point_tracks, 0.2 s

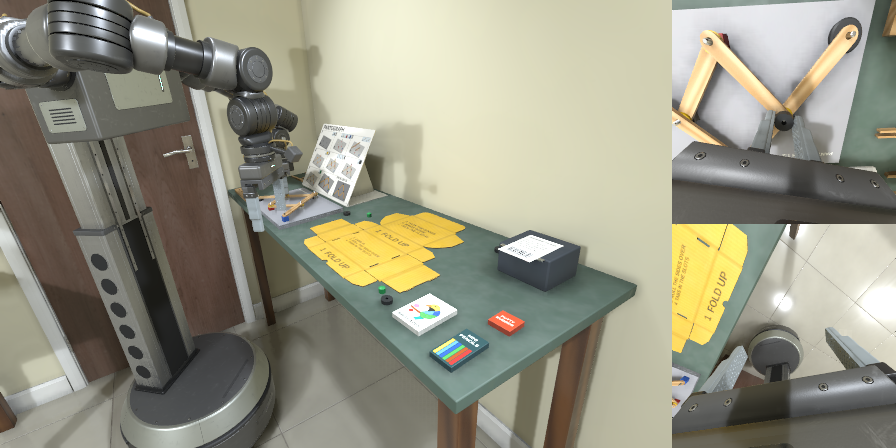R -142 -20 768, 10 92 38, -24 39 -89, 110. L -205 -139 1447, 9 92 38, -23 -36 91, 25. Base. Camera 1261, -10 -92 -38
0: (259.5, 158.9, 0.722)
1: (280.8, 203.4, 0.825)
2: (256.2, 225.8, 0.710)
10: (280.2, 159.9, 1.401)
11: (284.1, 187.4, 1.467)
12: (285.2, 190.4, 1.426)
base: (0.000, 0.000, 0.000)

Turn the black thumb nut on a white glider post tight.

0: (259.5, 159.0, 0.722)
1: (280.8, 203.5, 0.825)
2: (256.2, 225.9, 0.710)
10: (280.2, 159.9, 1.401)
11: (284.5, 188.3, 1.456)
12: (284.9, 189.6, 1.438)
